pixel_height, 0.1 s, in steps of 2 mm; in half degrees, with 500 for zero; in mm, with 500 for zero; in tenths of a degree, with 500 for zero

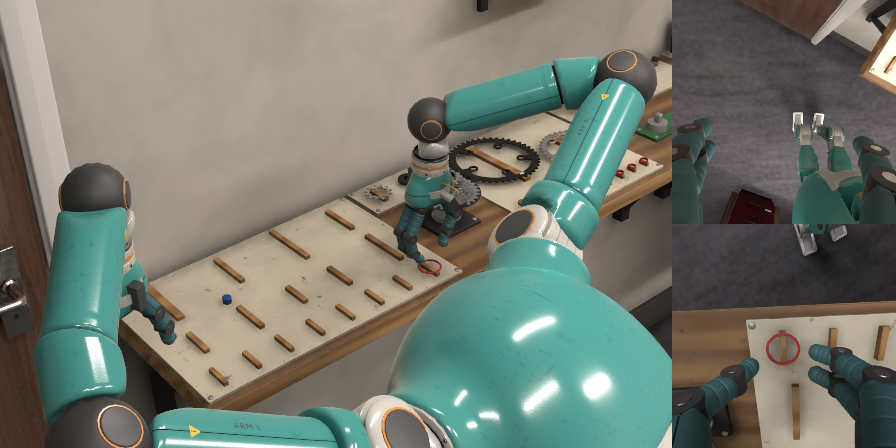R 108 1015 1527, -1 100 -1, -78 -1 -62, 46, tips 0 -32 145, 12 31 146, -12 31 146. L -280 808 980, 0 100 0, 50 0 87, 126, tips 0 75 145, 12 -74 147, -12 -74 147. Base. Camera 1913, -3 53 85, 100 5 0

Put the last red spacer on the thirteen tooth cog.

R427249445500501500501t500500500i500500500m500501500 L128368553 B500500500
